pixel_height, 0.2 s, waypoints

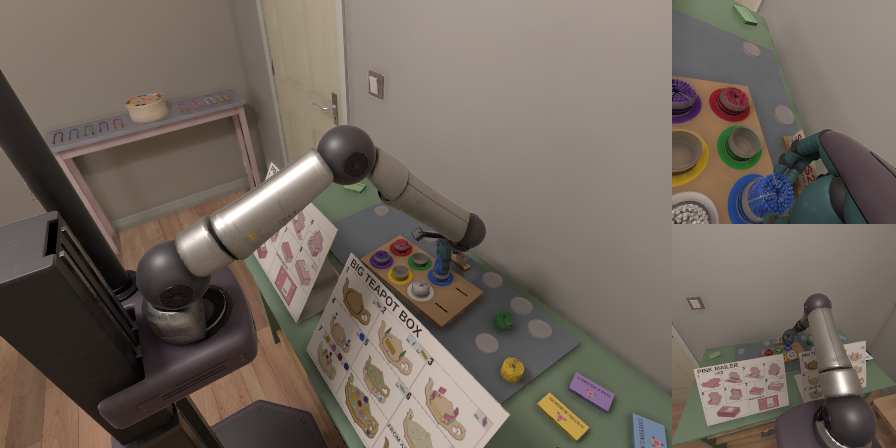R 254 723 713, 0 100 0, 14 0 99, 36, tips 15 20 124, 24 72 125, 7 71 125, -10 42 56, -22 41 51. Base. Camera 816, -4 62 78, 100 7 0

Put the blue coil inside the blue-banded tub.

R442265073500499500485t501508499i499495499m500497499r501500500l501499501 B500500500
